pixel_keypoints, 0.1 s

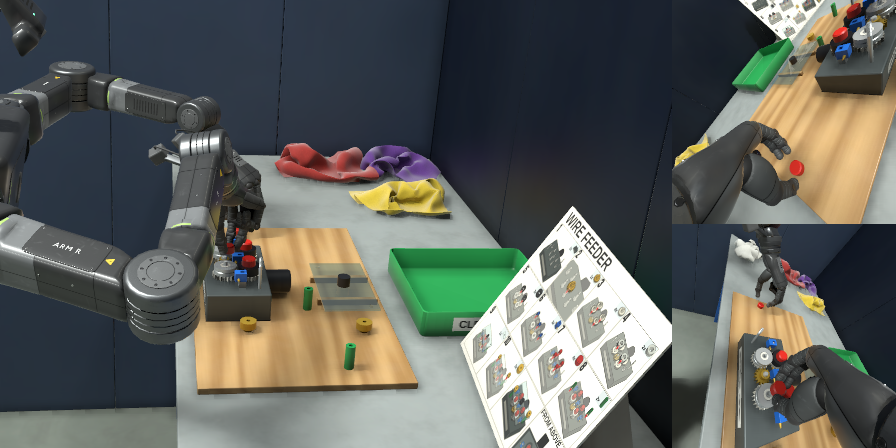R -185 36 1572, -8 92 38, 41 -32 86, 16, tips 16 33 123, 24 65 126, 6 62 125, -10 43 56, -22 42 51. L -205 -16 1893, -8 93 37, -92 -21 33, 35, tips 15 -22 125, 24 -72 126, 6 -72 126, -10 -40 66, -21 -39 59. Base. Camera 762, 8 -92 -38

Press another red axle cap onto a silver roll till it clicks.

R393441504388542507393535500t502509498i498492498m500497499r500500500l500500500 L403405500388483500414492499t500500500i500499500m500500500l500500500 B500500500
